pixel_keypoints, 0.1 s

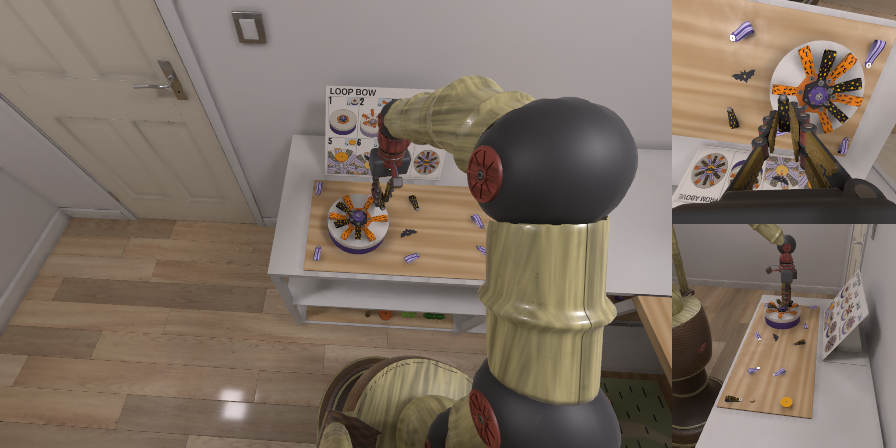R 133 -80 857, 1 50 86, -99 12 -6, 17. Base. Camera 850, 0 -50 -86

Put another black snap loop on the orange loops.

R533412521533452518524452520 B500500500
